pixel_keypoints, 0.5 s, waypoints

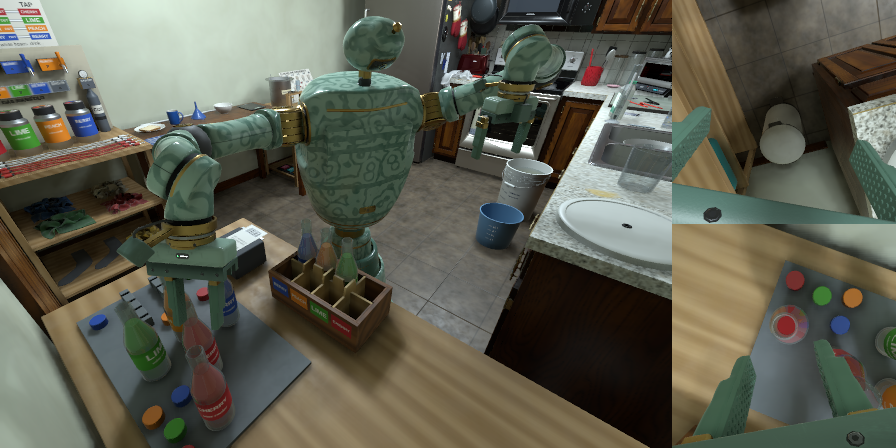R -205 140 466, -4 97 26, -99 -6 10, 47. L 386 -176 749, 0 84 55, 94 -18 28, 110. Base. Camera 615, 0 -83 -55

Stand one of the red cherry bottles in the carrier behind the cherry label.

R356598535383708529341703526 L674310500 B500500500
